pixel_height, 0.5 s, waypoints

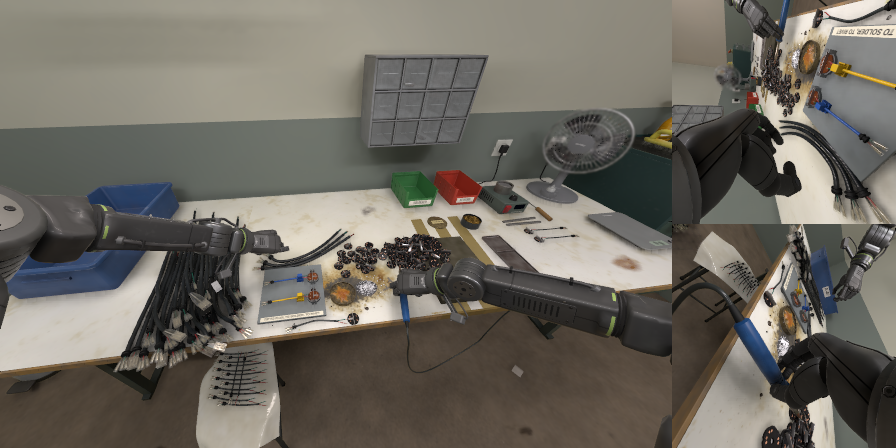R 191 543 382, 5 90 44, -99 -2 16, 14, tips 13 26 103, 20 53 106, 5 52 105, -8 34 49, -17 32 46. L -186 474 475, -8 80 60, -99 0 -14, 16, tips 14 -19 90, 14 -59 91, 5 -37 62, -8 -34 55, -18 -33 50. Base. Head -8 38. Camera 588, 0 62 79, 100 0 0

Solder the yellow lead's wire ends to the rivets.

R378289097475509522487t502519493i499492497m500492496r500500499l500500500 L273250114500500500501t500501500i500500500m500500499r500500500l500500500 B500500500 E500500
